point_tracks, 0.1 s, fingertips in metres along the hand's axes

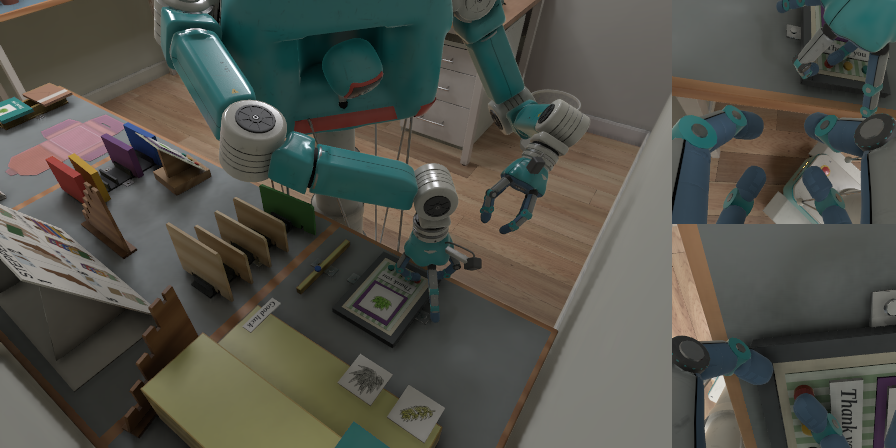R 172 104 862, 9 72 69, -100 7 6, 23, tips 0 -18 111, 96 0 108, 0 18 111, -90 0 114. L 301 -4 854, -53 84 9, -76 -43 -50, 39, tips 0 26 123, 26 0 123, 0 -26 123, -27 0 123. Camera 691, -3 -73 -68
0: (429.0, 232.9, 0.780)
1: (437.1, 277.1, 0.861)
2: (414.3, 278.4, 0.863)
3 thumb: (0.000, -0.018, 0.111)
4 index: (0.096, 0.000, 0.108)
5 middle: (0.000, 0.018, 0.111)
6 ring: (-0.090, 0.000, 0.114)
10: (532.0, 166.5, 0.843)
11: (486.0, 214.2, 0.839)
12: (504.4, 227.8, 0.869)
13 thumb: (0.000, 0.026, 0.123)
14 index: (0.026, 0.000, 0.123)
15 middle: (0.000, -0.026, 0.123)
16 ring: (-0.027, 0.000, 0.123)

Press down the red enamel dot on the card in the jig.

0: (428.1, 234.8, 0.784)
1: (436.2, 278.7, 0.865)
2: (413.6, 280.0, 0.867)
4 index: (0.096, 0.000, 0.109)
6 ring: (-0.094, 0.000, 0.111)
10: (531.9, 166.5, 0.843)
11: (485.9, 214.2, 0.839)
12: (504.4, 227.7, 0.869)
13 thumb: (0.000, 0.027, 0.123)
15 middle: (0.000, -0.027, 0.123)
